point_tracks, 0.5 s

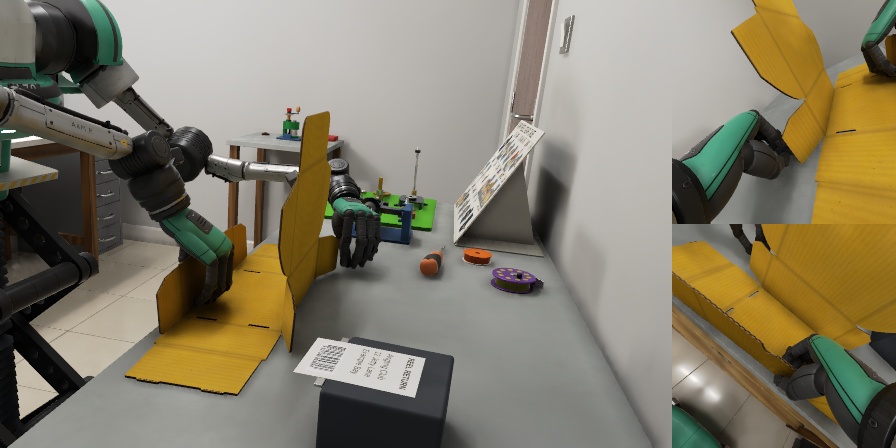R -203 101 835, -23 90 38, 97 22 6, 0, tips 18 41 123, 24 54 124, 4 53 123, -12 50 120, -28 55 109. L 20 65 1001, -5 96 -27, -37 24 90, 0, tips 11 -42 122, 22 -48 125, 4 -52 126, -12 -51 121, -27 -53 110. Base. Camera 344, 8 -96 -26
0: (210.9, 218.2, 0.789)
1: (193.0, 288.7, 0.834)
2: (206.1, 291.5, 0.835)
3: (0.018, 0.041, 0.123)
4: (0.024, 0.054, 0.124)
5: (0.004, 0.053, 0.123)
6: (-0.012, 0.050, 0.120)
7: (-0.028, 0.055, 0.109)
10: (348.5, 195.9, 1.034)
11: (343.7, 260.1, 1.010)
12: (348.0, 258.1, 0.992)
13: (0.011, -0.042, 0.122)
14: (0.022, -0.048, 0.125)
15: (0.004, -0.052, 0.126)
16: (-0.012, -0.051, 0.121)
17: (-0.027, -0.053, 0.110)
base: (0.000, 0.000, 0.000)

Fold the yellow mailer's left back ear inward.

0: (209.9, 227.4, 0.792)
1: (190.9, 296.8, 0.837)
2: (204.0, 299.8, 0.838)
3: (0.020, 0.076, 0.104)
4: (0.020, 0.039, 0.117)
5: (0.005, 0.047, 0.121)
6: (-0.012, 0.049, 0.120)
10: (339.0, 197.9, 1.041)
11: (324.1, 259.8, 1.015)
12: (327.6, 258.1, 0.996)
13: (0.010, -0.042, 0.122)
14: (0.021, -0.048, 0.125)
15: (0.004, -0.051, 0.125)
16: (-0.012, -0.052, 0.121)
